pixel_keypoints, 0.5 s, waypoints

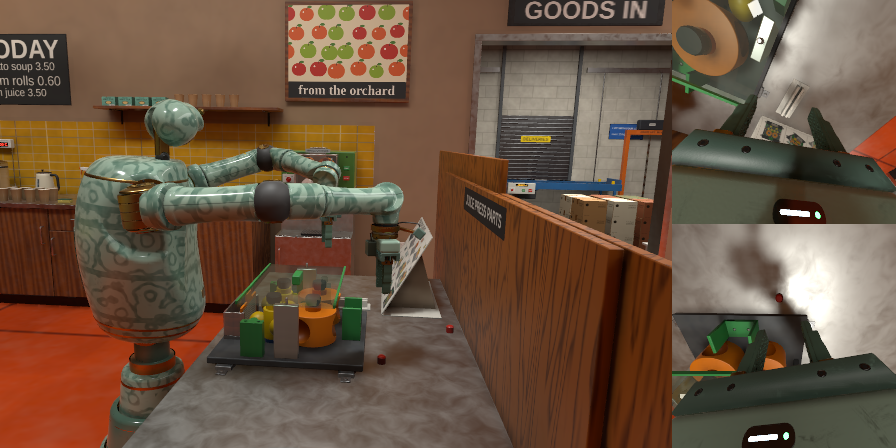R 116 151 1193, -2 99 15, 16 15 -97, 47. L -30 55 1545, -1 98 18, -16 -18 97, 72. Base. Camera 1418, 2 -99 -17

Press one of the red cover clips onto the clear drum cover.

R546551509 L490468500488520500492529500 B500500500
